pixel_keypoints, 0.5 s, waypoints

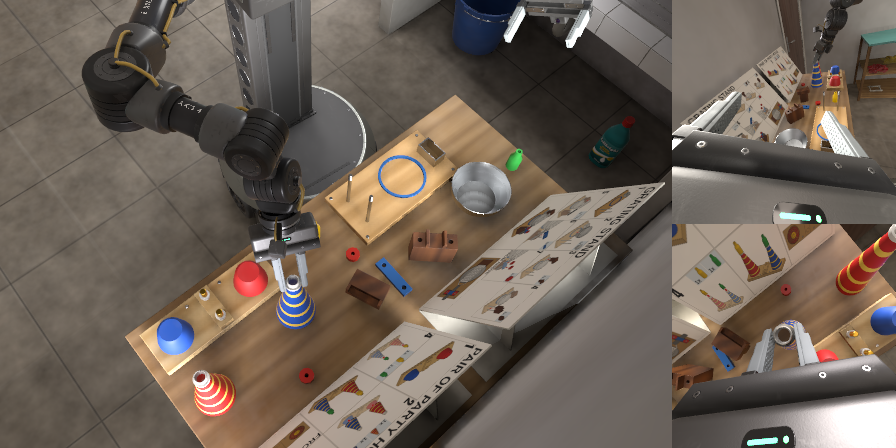R -76 100 1056, 11 82 56, -96 23 -15, 28. L 384 -354 1131, -49 83 -26, -77 -26 59, 110. Camera 1190, 3 -44 -90

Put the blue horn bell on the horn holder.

R354500427385584431359594431 L725152500669216500735224500
